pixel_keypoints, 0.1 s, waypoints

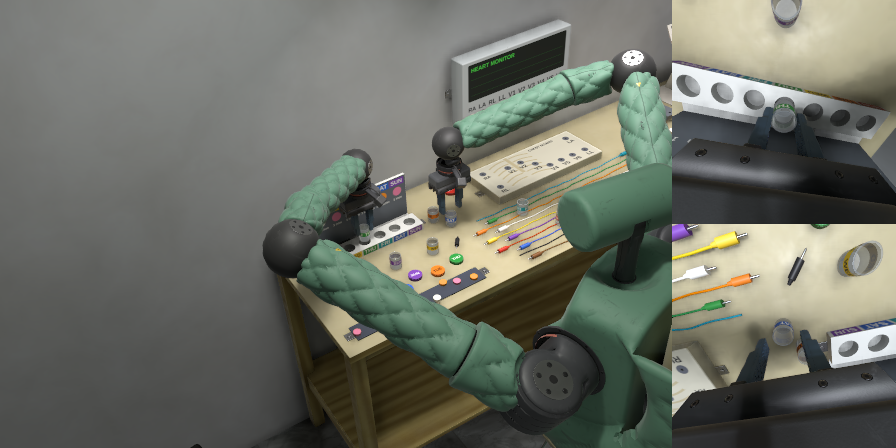R 325 -51 2000, 12 79 60, -88 37 -31, 45. L 77 11 1963, 12 79 60, -88 37 -31, 31. Base. Camera 1279, -12 -79 -61

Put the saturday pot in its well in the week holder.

R612427505622472505604485505 L522457503520514504533504502 B500500500
